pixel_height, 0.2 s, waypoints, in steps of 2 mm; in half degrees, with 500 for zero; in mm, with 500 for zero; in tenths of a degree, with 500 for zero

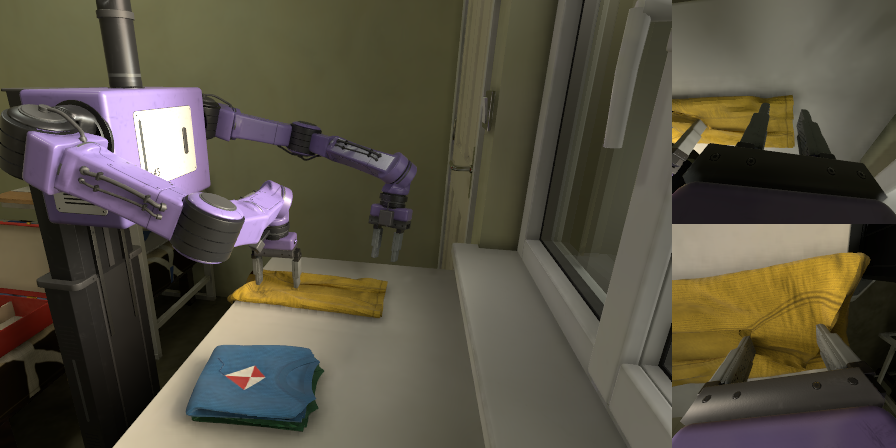R -141 473 925, 1 100 3, -99 0 16, 86. L 126 416 955, -12 97 -19, 90 3 -44, 40. Base. Camera 1258, 0 33 94, 100 -1 0

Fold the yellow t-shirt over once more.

R277269406500500500500 L384254421500499500500
